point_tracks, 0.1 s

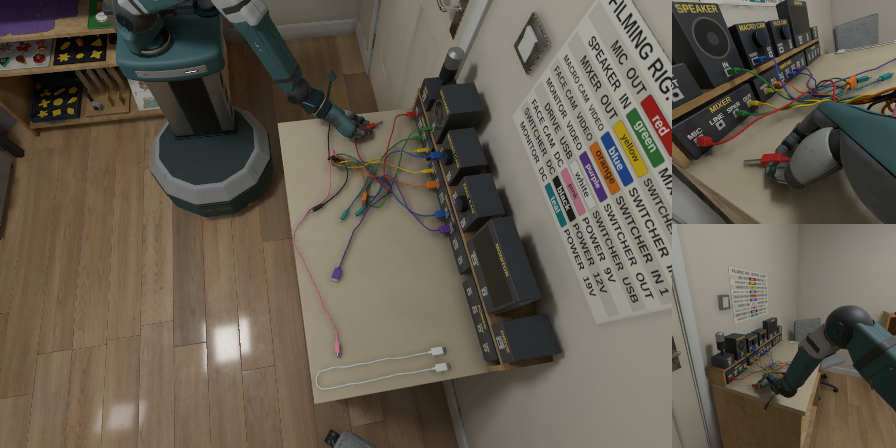R 96 -296 1189, 77 -4 64, 33 88 -34, 5, tips 17 32 124, 16 61 125, 6 45 63. Base. Camera 996, 4 -38 -92
0: (336.5, 121.5, 1.112)
1: (365.0, 123.2, 1.193)
2: (368.0, 129.7, 1.184)
3: (0.017, 0.032, 0.124)
4: (0.016, 0.061, 0.125)
5: (0.006, 0.045, 0.063)
base: (0.000, 0.000, 0.000)

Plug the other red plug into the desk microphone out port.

0: (337.7, 124.5, 1.107)
1: (366.4, 126.4, 1.188)
2: (369.3, 132.8, 1.179)
3: (0.017, 0.033, 0.124)
4: (0.016, 0.060, 0.125)
